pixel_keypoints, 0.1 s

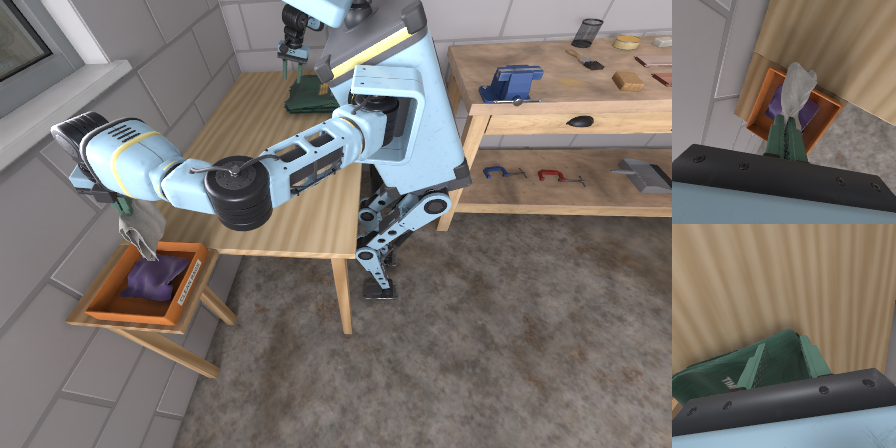R -179 -595 1139, -18 61 78, -98 -20 -7, 44. L -497 -33 660, -26 59 77, 96 7 27, 3. Base. Camera 1481, -8 -63 -77

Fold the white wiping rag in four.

R457233500464285501447278500 L254441480278494479270493482 B500500500
